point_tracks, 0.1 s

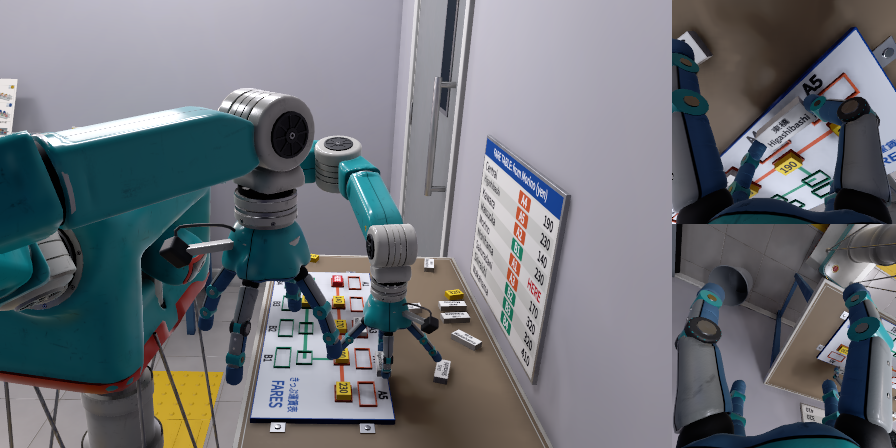R -71 114 594, -3 94 35, 32 -32 89, 126, tips 0 -73 123, 72 0 123, 0 72 123, -72 0 123. L 83 234 988, -3 94 35, 0 35 -94, 55, tips 0 33 123, 91 0 113, 0 -35 123, -91 0 113. Base. Camera 1435, 3 -94 -35
0: (265.4, 224.3, 0.552)
1: (233.2, 371.7, 0.529)
2: (293.8, 301.5, 0.659)
3: (0.000, -0.073, 0.123)
4: (0.072, 0.000, 0.123)
5: (0.000, 0.072, 0.123)
6: (-0.072, 0.000, 0.123)
10: (387.2, 296.8, 0.946)
11: (384.9, 371.8, 0.953)
12: (381.3, 347.0, 1.023)
13: (0.000, 0.033, 0.123)
14: (0.091, 0.000, 0.113)
15: (0.000, -0.035, 0.123)
16: (-0.091, 0.000, 0.113)
base: (0.000, 0.000, 0.000)

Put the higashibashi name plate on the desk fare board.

10: (376.2, 308.0, 0.918)
11: (373.6, 382.3, 0.932)
12: (371.1, 361.2, 0.988)
13: (0.000, 0.029, 0.122)
14: (0.090, 0.000, 0.114)
15: (0.000, -0.030, 0.122)
16: (-0.093, 0.000, 0.112)
